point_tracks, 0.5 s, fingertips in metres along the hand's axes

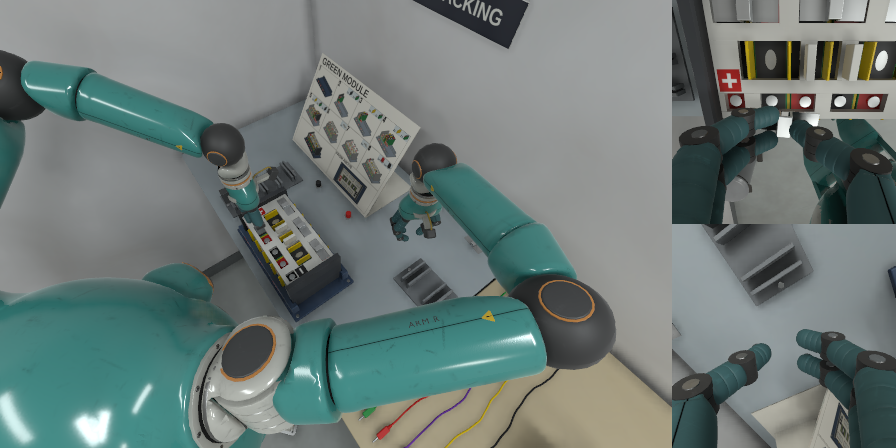R 182 18 731, 5 52 85, -99 14 -3, 20, tips 0 -19 146, 12 18 146, -12 18 147. L -190 -9 723, 1 54 84, 54 71 -46, 8, tips 0 13 144, 12 -12 146, -12 -12 146. Base. Camera 770, -2 -54 -84
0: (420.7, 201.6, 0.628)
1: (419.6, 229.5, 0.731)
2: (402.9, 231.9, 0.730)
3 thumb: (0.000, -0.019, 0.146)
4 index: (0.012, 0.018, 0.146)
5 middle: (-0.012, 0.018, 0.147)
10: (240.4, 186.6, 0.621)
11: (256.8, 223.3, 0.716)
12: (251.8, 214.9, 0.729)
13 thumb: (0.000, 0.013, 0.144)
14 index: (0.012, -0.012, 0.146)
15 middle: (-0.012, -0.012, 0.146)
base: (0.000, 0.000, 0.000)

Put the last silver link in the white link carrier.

0: (471.4, 202.7, 0.656)
1: (464.5, 233.9, 0.752)
2: (448.6, 226.4, 0.766)
10: (264.5, 222.7, 0.611)
11: (277.5, 253.7, 0.708)
12: (273.2, 247.5, 0.716)
13 thumb: (0.000, 0.009, 0.143)
14 index: (0.012, -0.008, 0.145)
15 middle: (-0.012, -0.009, 0.145)
